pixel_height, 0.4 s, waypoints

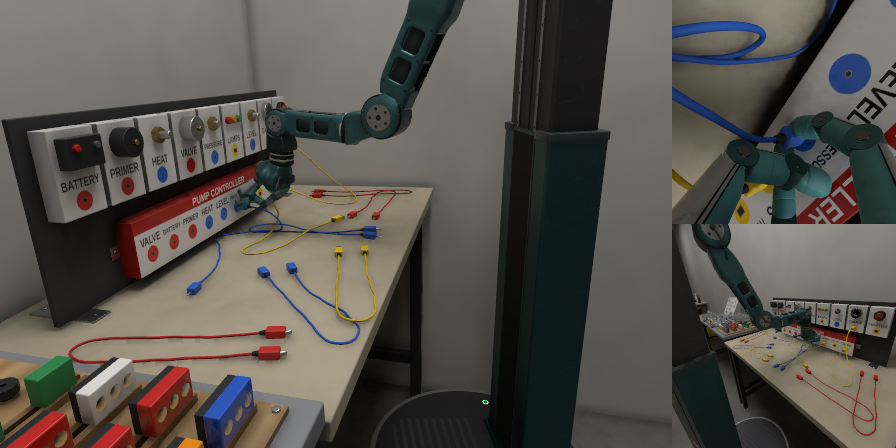R -245 312 1175, -69 70 19, -67 -72 17, 22, tips 0 27 114, 14 8 150, -13 7 150. Base. Camera 372, -1 30 95, 100 5 0

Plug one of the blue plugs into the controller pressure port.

R247205061500500501485t500500499i481489488m518489489 B500500500
